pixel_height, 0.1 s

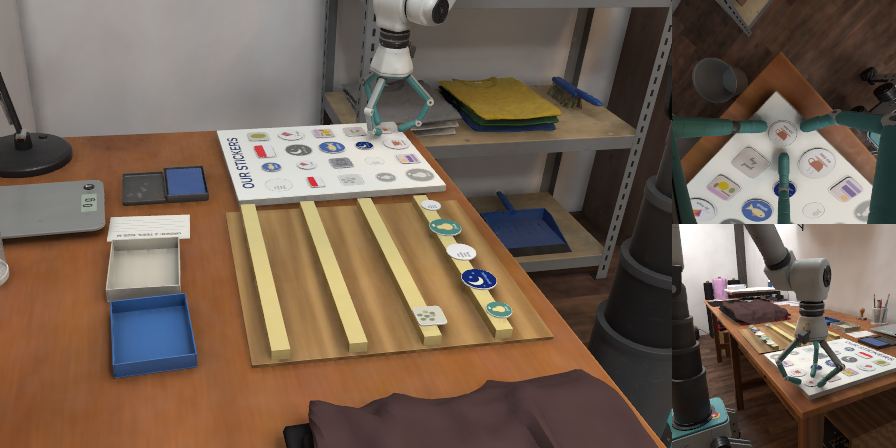R 138 639 1469, 0 100 0, 49 0 -87, 48, tips 0 -31 168, 26 15 167, -26 15 167. Base. Camera 636, 3 50 87, 100 -6 0

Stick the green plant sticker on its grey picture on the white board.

R385132016500500500499t500500500i500500500m500500500 B500500500
